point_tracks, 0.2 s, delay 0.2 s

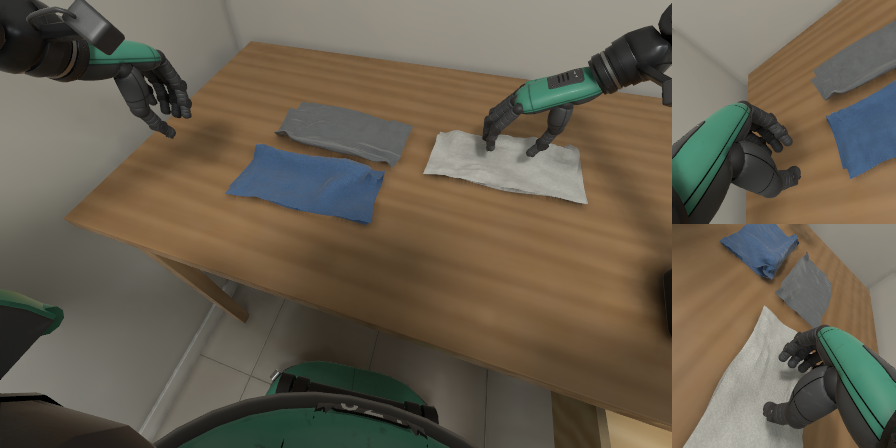R 321 -141 492, 2 54 84, -95 -25 18, 54, tips 15 12 125, 21 81 125, 4 81 126, -12 82 122, -27 84 109. L -244 -158 408, 5 48 88, -20 87 -46, 26, tips 15 -26 124, 21 -68 125, 4 -67 125, -13 -68 122, -28 -70 109. Base. Head 11 49. Camera 1260, -3 -54 -84
0: (555.0, 80.2, 0.392)
1: (533.4, 149.3, 0.485)
2: (489.9, 141.3, 0.499)
3: (0.015, 0.012, 0.125)
4: (0.021, 0.081, 0.125)
5: (0.004, 0.081, 0.126)
6: (-0.012, 0.082, 0.122)
7: (-0.027, 0.084, 0.109)
10: (111.5, 30.7, 0.303)
11: (165.7, 129.2, 0.397)
12: (180.2, 108.0, 0.419)
13: (0.015, -0.026, 0.124)
14: (0.021, -0.068, 0.125)
15: (0.004, -0.067, 0.125)
16: (-0.013, -0.068, 0.122)
17: (-0.028, -0.070, 0.109)
base: (0.000, 0.000, 0.000)
head: (0.200, 0.850)

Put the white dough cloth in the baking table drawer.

0: (545.7, 98.2, 0.418)
1: (527.1, 160.3, 0.512)
2: (485.8, 152.5, 0.526)
4: (0.021, 0.082, 0.125)
6: (-0.012, 0.081, 0.122)
10: (111.4, 30.8, 0.303)
11: (165.7, 129.2, 0.397)
12: (180.1, 108.1, 0.419)
13: (0.015, -0.026, 0.125)
17: (-0.027, -0.070, 0.109)
